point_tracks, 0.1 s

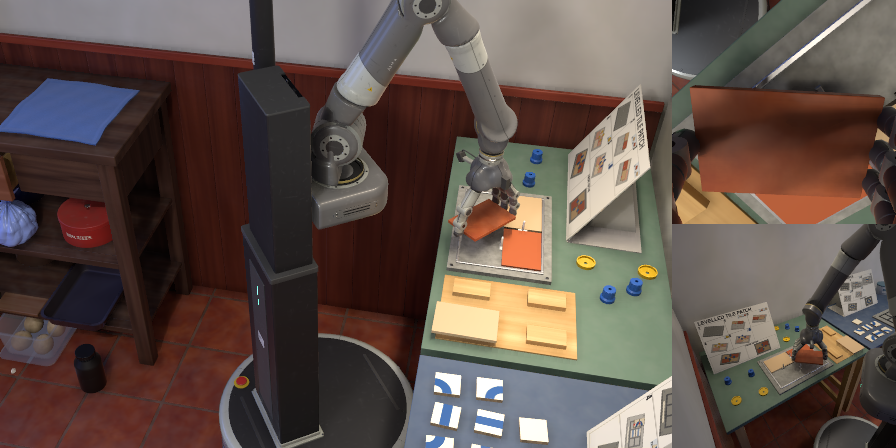R 376 -22 2097, 0 78 63, 79 -39 47, 142, tips 0 -83 177, 30 83 179, 0 83 179, -30 82 179. Base. Camera 1390, 1 -78 -63
0: (486.8, 176.4, 2.022)
1: (458.8, 226.6, 2.059)
2: (503.4, 202.5, 2.135)
3: (0.000, -0.083, 0.177)
4: (0.030, 0.083, 0.179)
5: (0.000, 0.083, 0.179)
6: (-0.030, 0.082, 0.179)
base: (0.000, 0.000, 0.000)

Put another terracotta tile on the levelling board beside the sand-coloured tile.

0: (488.5, 162.8, 2.066)
1: (469.2, 214.3, 2.098)
2: (497.1, 186.6, 2.187)
3: (0.000, -0.054, 0.181)
4: (0.030, 0.068, 0.182)
5: (0.000, 0.068, 0.182)
6: (-0.030, 0.067, 0.182)
